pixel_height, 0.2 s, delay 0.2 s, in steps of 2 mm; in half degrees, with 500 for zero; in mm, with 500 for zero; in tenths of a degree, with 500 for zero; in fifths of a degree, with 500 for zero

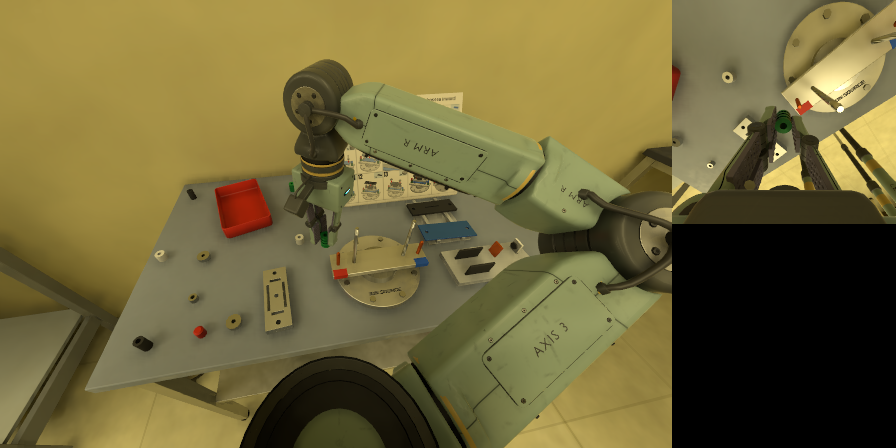R -20 337 304, -1 100 0, 86 1 -50, 19. Base. Head 2 45. Camera 1328, 0 71 70, 100 0 0

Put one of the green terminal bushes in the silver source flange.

R338241488499503500496 B500500500
